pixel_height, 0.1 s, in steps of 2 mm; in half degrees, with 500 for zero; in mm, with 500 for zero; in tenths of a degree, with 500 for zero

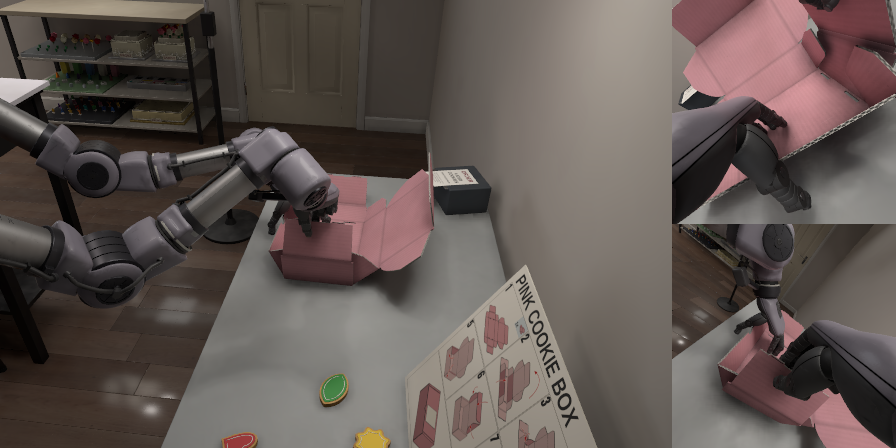R -41 570 836, 2 99 14, 14 -15 98, 3, tips 15 38 124, 21 56 126, 5 55 125, -12 43 56, -28 40 51. L -75 686 976, -6 99 -9, -99 -5 13, 96, tips 16 12 121, 25 -99 127, 5 -107 124, -16 -106 122, -40 -102 103. Base. Camera 1506, 1 56 83, 100 -2 0

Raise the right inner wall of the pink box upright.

R308227468500500500501t500499500i500502500m500503500r500500500l500500500 L294236406500500504499t500500500i500498499m500503502r500500500l500499500
